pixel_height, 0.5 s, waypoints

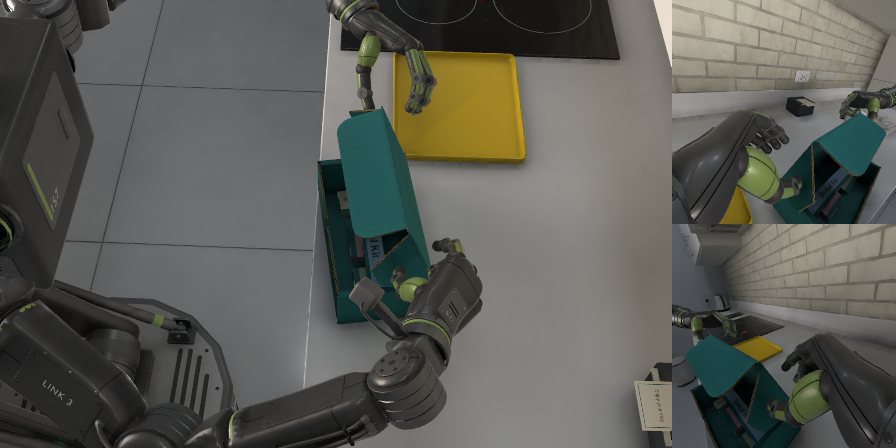R 108 867 570, -24 60 76, 83 -29 49, 26, tips 15 18 124, 15 76 125, 6 44 74, -10 40 66, -21 39 60. L 80 860 829, -3 61 -79, -92 29 26, 47, tips 15 -16 124, 21 -78 125, 4 -78 125, -13 -78 122, -28 -80 109. Base. Camera 1023, 0 81 59, 100 0 0

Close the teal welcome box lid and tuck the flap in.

R417247159500499501501t500500500i500500500m500500500r500500501l500501500 L389110164499500501501t500500500i500500500m500500500r500500500l500499500 B500500500
